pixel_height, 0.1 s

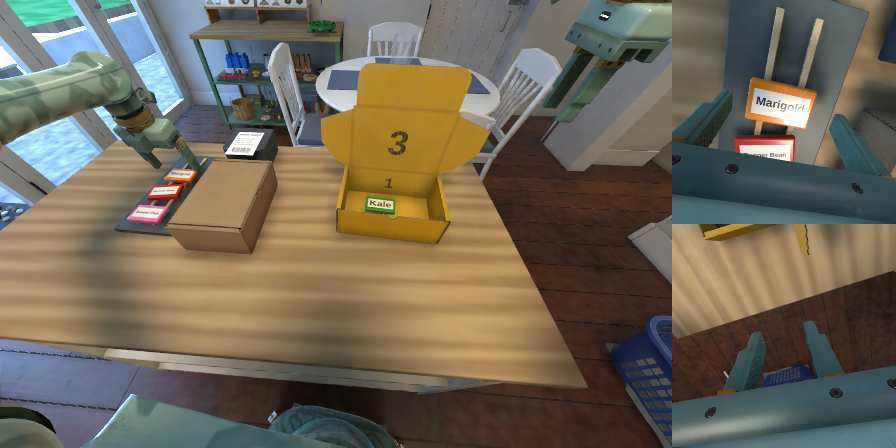R 359 158 373, 1 100 0, 16 0 99, 40. L -425 359 497, 3 99 14, 99 -1 -11, 100. Base. Camera 420, 0 77 63, 100 0 0

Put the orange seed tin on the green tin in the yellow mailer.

R560105262 L179171035500500500500 B500500500
